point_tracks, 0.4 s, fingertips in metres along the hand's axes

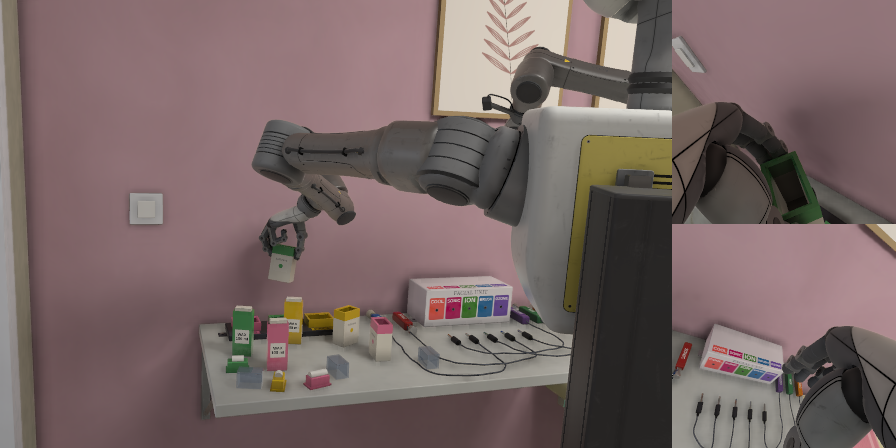R 385 -103 1338, -4 98 17, 13 -16 98, 104, tips 9 -10 133, 25 112 135, 7 113 135, -11 113 131. L -136 73 1556, -8 92 37, 96 17 -22, 52, tips 13 -15 134, 25 -84 135, 7 -84 135, -11 -46 60. Camera 563, 5 -98 -17
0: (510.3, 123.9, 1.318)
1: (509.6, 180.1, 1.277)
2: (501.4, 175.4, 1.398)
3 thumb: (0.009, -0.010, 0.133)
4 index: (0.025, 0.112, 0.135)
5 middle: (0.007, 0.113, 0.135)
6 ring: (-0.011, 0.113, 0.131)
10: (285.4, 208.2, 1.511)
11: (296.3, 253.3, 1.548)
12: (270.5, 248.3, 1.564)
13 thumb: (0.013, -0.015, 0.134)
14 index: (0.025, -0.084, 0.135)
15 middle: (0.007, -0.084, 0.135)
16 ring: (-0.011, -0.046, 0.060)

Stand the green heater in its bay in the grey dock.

0: (510.5, 123.7, 1.318)
1: (509.8, 179.9, 1.278)
2: (501.6, 175.2, 1.399)
10: (286.5, 227.1, 1.513)
11: (293.9, 268.5, 1.566)
12: (272.0, 266.7, 1.562)
13 thumb: (0.014, -0.040, 0.129)
14 index: (0.025, -0.071, 0.133)
15 middle: (0.006, -0.072, 0.132)
